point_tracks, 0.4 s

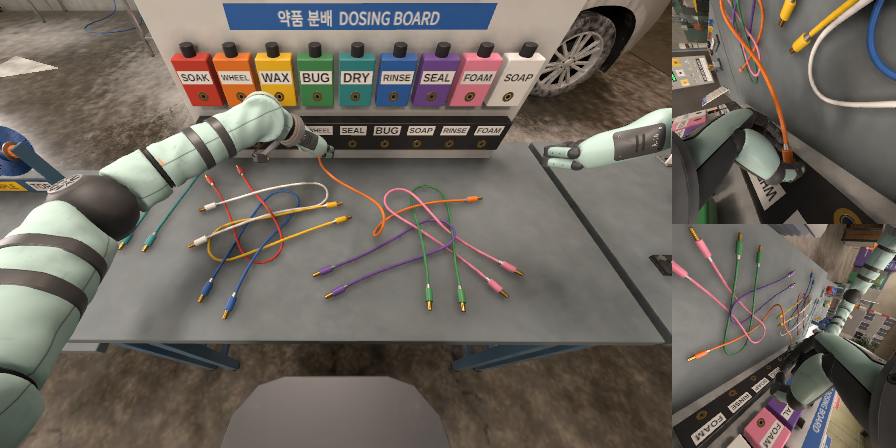R 343 -114 389, 1 -31 95, -94 31 11, 0, tips 15 31 90, 16 47 91, 5 36 62. L -49 -191 643, 0 -21 98, -94 -32 -7, 28, tips 14 -16 103, 15 -56 94, 3 -56 106. Base. Head 0 45. Camera 1327, 0 -58 -81
0: (645.3, 153.2, 0.275)
1: (561.7, 147.9, 0.388)
2: (548.4, 152.3, 0.390)
3: (0.015, 0.031, 0.090)
4: (0.016, 0.047, 0.091)
5: (0.005, 0.036, 0.062)
10: (311.9, 143.9, 0.526)
11: (307.1, 145.5, 0.642)
12: (324.7, 151.9, 0.645)
13: (0.014, -0.016, 0.103)
14: (0.015, -0.056, 0.094)
15: (0.003, -0.056, 0.106)
base: (0.000, 0.000, 0.000)
head: (0.000, 0.785)

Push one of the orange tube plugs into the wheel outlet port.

0: (645.2, 153.1, 0.275)
1: (561.7, 147.8, 0.388)
2: (548.1, 152.2, 0.390)
3: (0.014, 0.032, 0.090)
4: (0.016, 0.048, 0.091)
10: (311.3, 142.0, 0.516)
11: (306.3, 144.0, 0.631)
12: (323.9, 150.3, 0.635)
13: (0.013, -0.004, 0.100)
14: (0.015, -0.053, 0.092)
15: (0.005, -0.037, 0.076)
